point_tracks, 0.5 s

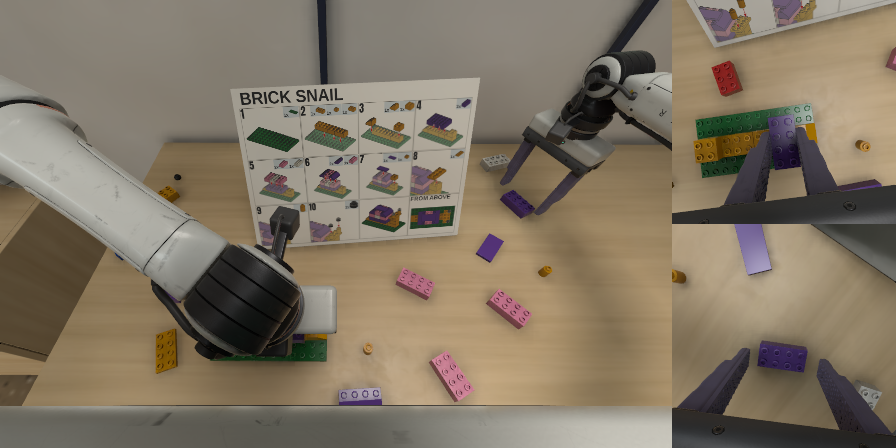R 413 -67 637, 0 59 81, -46 -72 52, 86. L -63 144 447, 0 35 93, 100 0 0, 30. Base. Head 0 54. Camera 522, 0 -58 -81
0: (557.1, 149.2, 0.540)
1: (543.1, 209.3, 0.610)
2: (504.6, 177.1, 0.665)
10: (279.7, 310.7, 0.335)
11: (310.1, 316.4, 0.447)
12: (277.4, 316.3, 0.447)
base: (0.000, 0.000, 0.000)
head: (0.000, 0.949)

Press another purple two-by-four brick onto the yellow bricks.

0: (550.0, 159.6, 0.558)
1: (529.7, 210.5, 0.638)
2: (506.9, 190.6, 0.672)
10: (282.8, 317.9, 0.353)
11: (301.7, 321.6, 0.466)
12: (289.2, 321.5, 0.466)
